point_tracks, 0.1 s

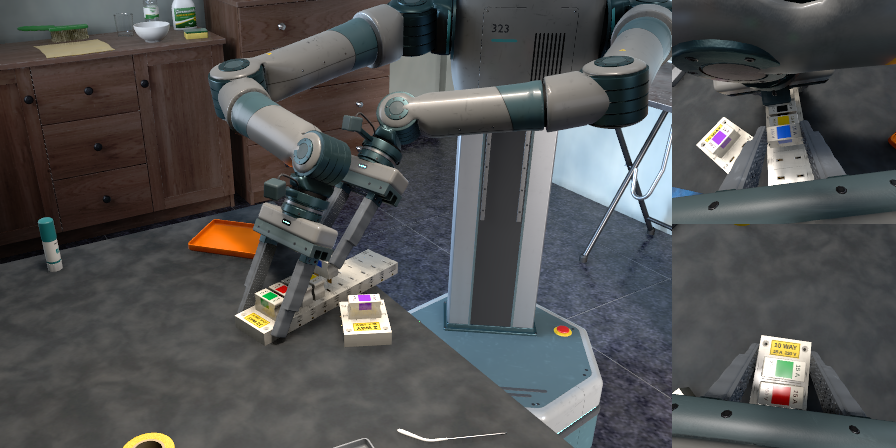R -111 144 1072, -35 94 6, -71 -30 64, 70. L -18 48 1129, -49 86 -15, -71 -29 64, 47. Camera 614, -1 -90 -44
0: (289.2, 243.7, 1.065)
1: (281.7, 329.2, 1.043)
2: (243.8, 306.3, 1.100)
10: (359.5, 188.7, 1.147)
11: (309.0, 246.2, 1.150)
12: (338.6, 259.5, 1.107)

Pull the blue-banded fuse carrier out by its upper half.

0: (286.9, 246.5, 1.055)
1: (280.0, 331.8, 1.036)
2: (243.6, 312.4, 1.084)
10: (377.1, 162.7, 1.139)
11: (327.1, 220.3, 1.141)
12: (352.1, 231.5, 1.104)
